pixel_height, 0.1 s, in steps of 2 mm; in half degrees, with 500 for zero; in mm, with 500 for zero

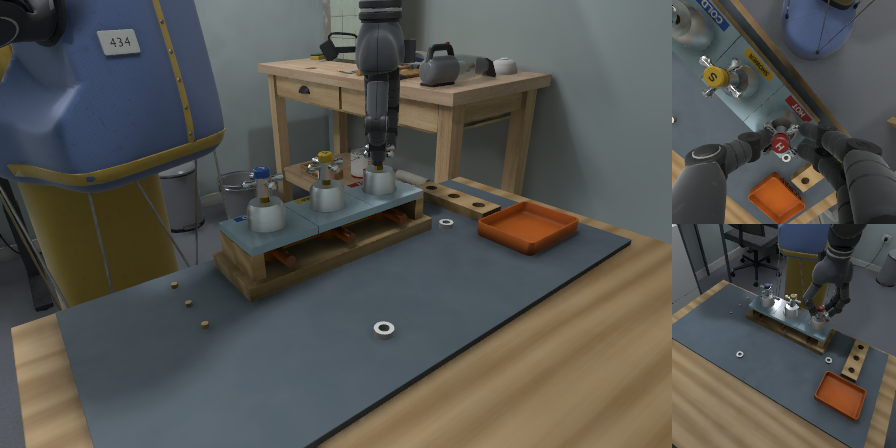R 61 196 690, 0 100 0, 16 0 99, 34, tips 0 -28 177, 15 28 178, -15 28 178. Camera 1165, -1 43 90, 100 3 0

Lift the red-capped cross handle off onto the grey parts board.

R378144485500500500483t500503499i500499500m500498500
